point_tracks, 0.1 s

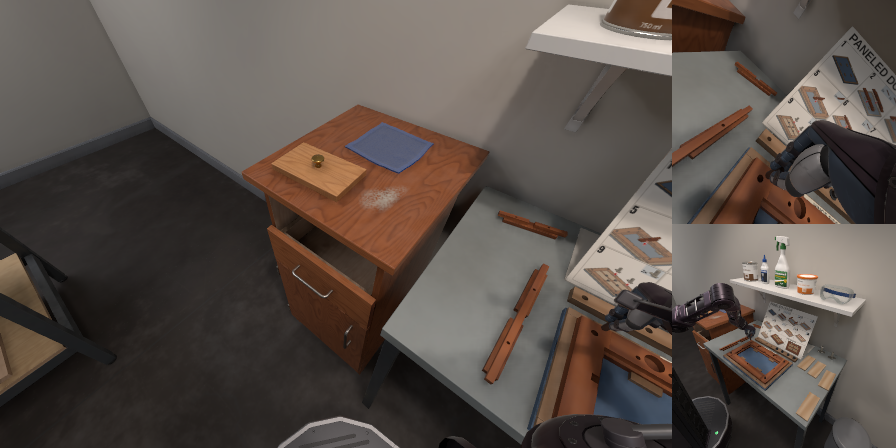R 450 155 438, 0 67 75, 64 -57 51, 1, tips 12 30 104, 20 42 105, 5 47 105, -8 35 50, -18 34 45. Base. Camera 515, 0 -67 -74
0: (688.5, 281.7, 0.348)
1: (615.6, 324.9, 0.432)
2: (617.1, 314.8, 0.443)
3: (0.012, 0.030, 0.104)
4: (0.020, 0.042, 0.105)
5: (0.005, 0.047, 0.105)
6: (-0.008, 0.035, 0.050)
7: (-0.018, 0.034, 0.045)
base: (0.000, 0.000, 0.000)

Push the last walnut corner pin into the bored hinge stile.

0: (688.8, 281.7, 0.349)
1: (615.9, 324.6, 0.433)
2: (617.3, 315.2, 0.443)
3: (0.013, 0.037, 0.102)
4: (0.020, 0.043, 0.105)
5: (0.005, 0.043, 0.104)
6: (-0.008, 0.034, 0.051)
